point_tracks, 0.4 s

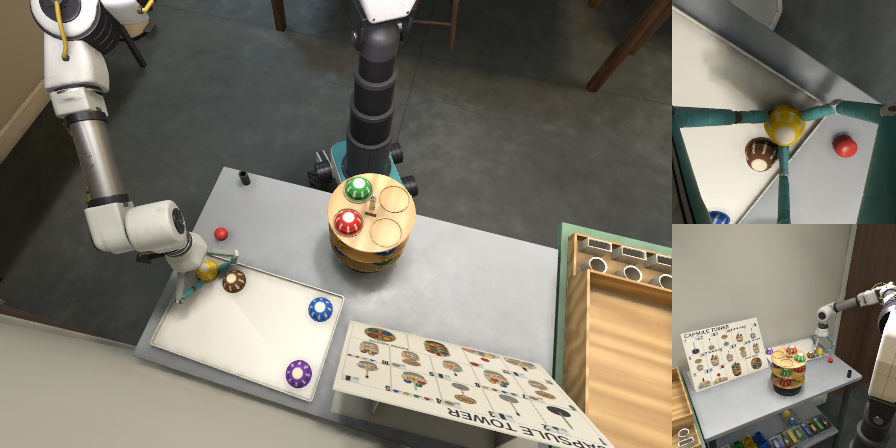R -307 123 918, 1 41 91, 28 -87 39, 48, tips 0 -29 168, 27 16 170, -27 15 170. Base. Camera 879, -1 -41 -91
0: (192.0, 256.9, 0.809)
1: (203.6, 286.3, 0.905)
2: (215.2, 260.4, 0.932)
3: (0.000, -0.029, 0.168)
4: (0.027, 0.016, 0.170)
5: (-0.027, 0.015, 0.170)
base: (0.000, 0.000, 0.000)

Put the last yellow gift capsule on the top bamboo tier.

0: (191.7, 256.4, 0.805)
1: (204.7, 283.0, 0.904)
2: (213.8, 262.6, 0.925)
3: (0.000, -0.022, 0.166)
4: (0.017, 0.010, 0.166)
5: (-0.017, 0.010, 0.165)
